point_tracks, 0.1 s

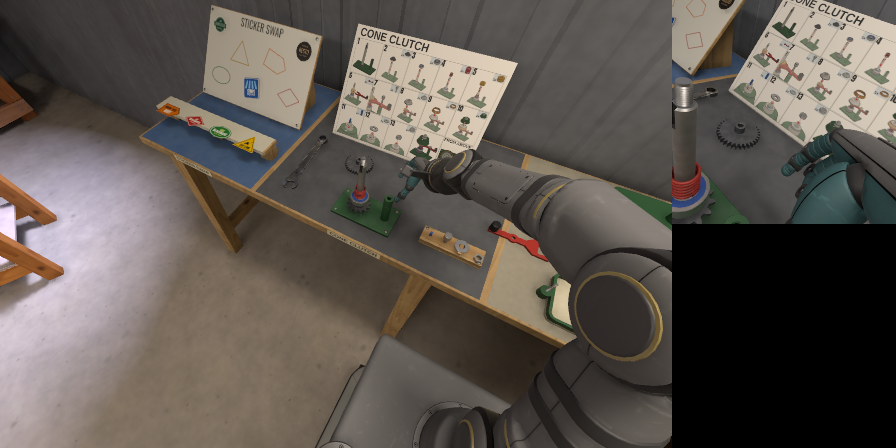R 147 -88 681, -43 43 80, 24 -80 56, 42, tips 12 1 105, 13 76 106, 6 36 62. Base. Camera 1459, 0 -55 -83
0: (435.9, 152.2, 0.585)
1: (397.6, 194.6, 0.663)
2: (400.9, 174.8, 0.698)
3: (0.012, 0.001, 0.105)
4: (0.013, 0.076, 0.106)
5: (0.006, 0.036, 0.062)
base: (0.000, 0.000, 0.000)

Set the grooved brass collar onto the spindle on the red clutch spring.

0: (475.7, 160.3, 0.564)
1: (429.9, 200.1, 0.648)
2: (435.8, 180.4, 0.681)
3: (0.012, 0.002, 0.105)
4: (0.013, 0.077, 0.106)
